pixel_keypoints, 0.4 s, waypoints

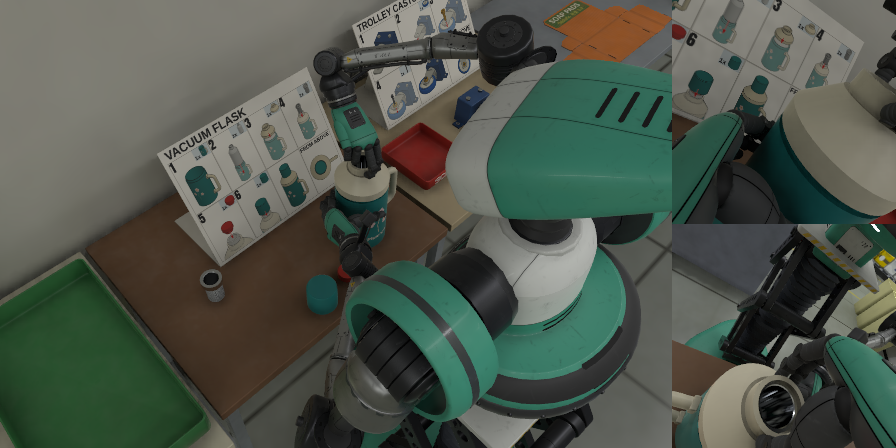R 57 -131 1240, 2 62 78, 50 67 -54, 52, tips 16 10 124, 24 77 125, 7 77 125, -10 43 56, -22 42 51. L 47 -43 1322, 45 -43 79, 88 37 -30, 96, tips 15 14 122, 21 -109 123, 4 -108 125, -12 -104 121, -28 -100 104. Base. Camera 1130, -2 -62 -78

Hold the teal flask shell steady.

R526341501526392499524420501t502527496i499486497m499486496r500500500l500500500 L496504500542483501499457499t498471504i499518505m500511501r501505501l500500500 B500500500
